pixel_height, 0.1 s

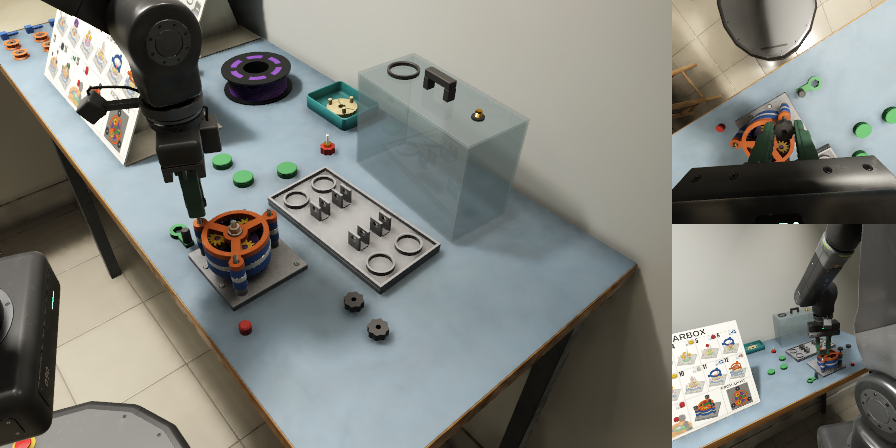R -187 459 545, 0 100 -1, -23 1 97, 25. Base. Camera 567, -1 68 73, 100 1 0

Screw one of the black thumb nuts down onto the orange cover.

R194201103500500500475 B500500500
